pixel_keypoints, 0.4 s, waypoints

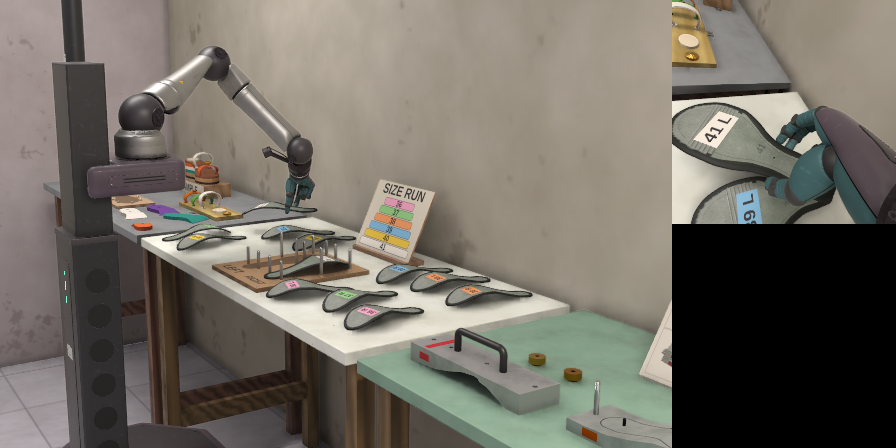R -140 -53 2750, -23 92 31, 22 -26 94, 42, tips 15 16 124, 24 75 125, 6 72 125, -10 42 56, -22 42 51. Base. Camera 601, 0 -98 -21

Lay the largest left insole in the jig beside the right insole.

R455419462445476471455472462t503528493i499486497m499487496r500500500l500500500 B500500500
